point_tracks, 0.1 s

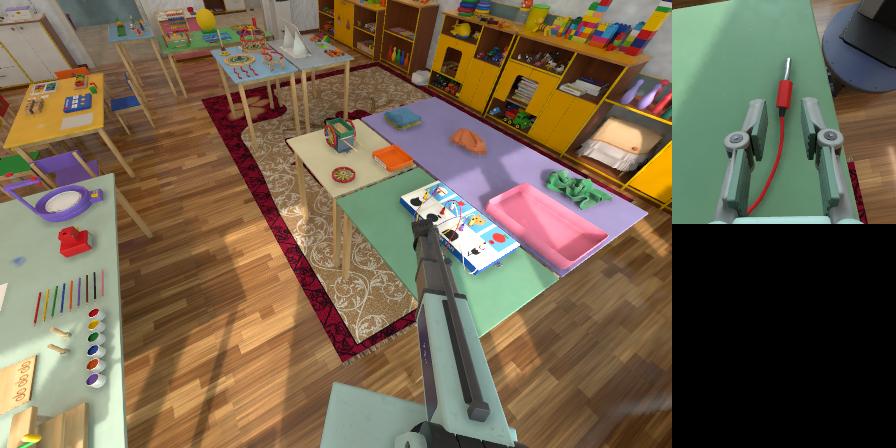R 369 237 967, 28 96 9, -92 29 -25, 28. Base. Camera 944, 0 -66 -75
0: (429.9, 257.4, 0.956)
1: (443.7, 286.8, 0.973)
2: (432.5, 291.5, 0.961)
base: (0.000, 0.000, 0.000)

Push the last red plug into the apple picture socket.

0: (435.0, 263.5, 0.962)
1: (445.9, 294.0, 0.977)
2: (433.8, 297.2, 0.969)
base: (0.000, 0.000, -0.001)
